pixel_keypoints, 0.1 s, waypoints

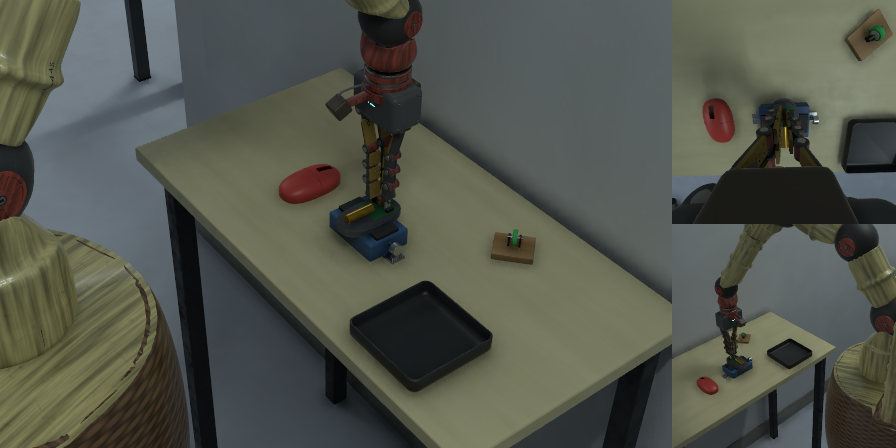R 69 -55 1608, 0 77 64, 59 52 -62, 6. Camera 1063, 0 -77 -64

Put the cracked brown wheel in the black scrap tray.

R550335500542433498551444500
